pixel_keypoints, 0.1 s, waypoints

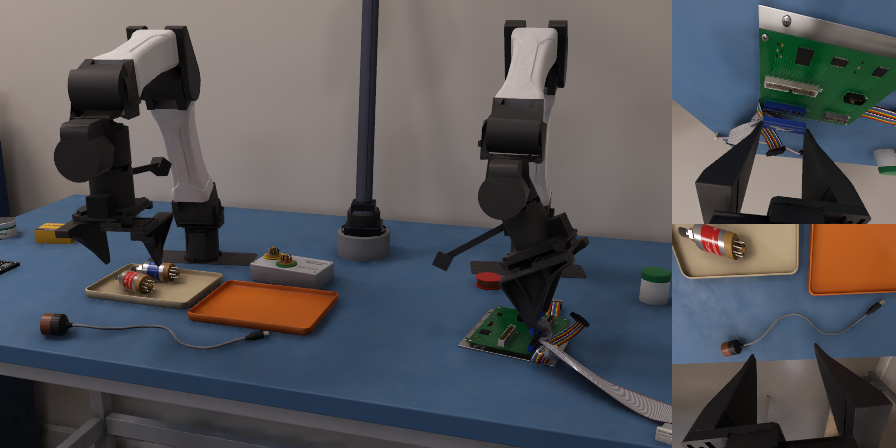R -291 47 1085, 1 96 29, 99 3 -14, 75. L 272 121 1037, 42 91 1, 50 -24 83, 54. Camera 467, -1 -96 -28

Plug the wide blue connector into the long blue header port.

L658512499703618496689644504
